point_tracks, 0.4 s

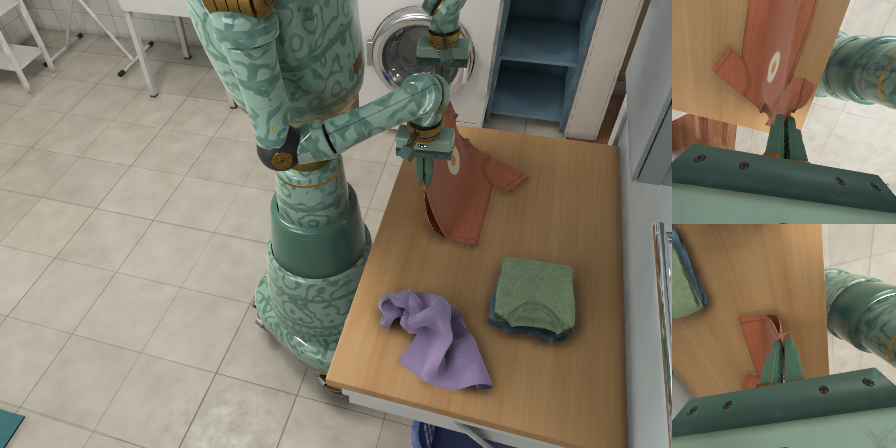R 190 -98 1201, 12 68 72, -95 -13 27, 4. L 248 -312 1313, 12 69 71, -95 -13 28, 3. Base. Camera 1790, -6 -68 -73
0: (424.0, 131.7, 1.115)
1: (429.9, 177.4, 1.198)
2: (418.5, 176.2, 1.205)
10: (442.5, 41.1, 1.227)
11: (436.5, 88.3, 1.316)
12: (446.5, 88.9, 1.310)
base: (0.000, 0.000, 0.000)

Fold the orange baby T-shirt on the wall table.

0: (417.9, 107.3, 1.081)
1: (426.3, 156.1, 1.163)
2: (413.6, 155.2, 1.170)
10: (440.8, 16.9, 1.192)
11: (436.1, 67.2, 1.280)
12: (445.1, 67.5, 1.274)
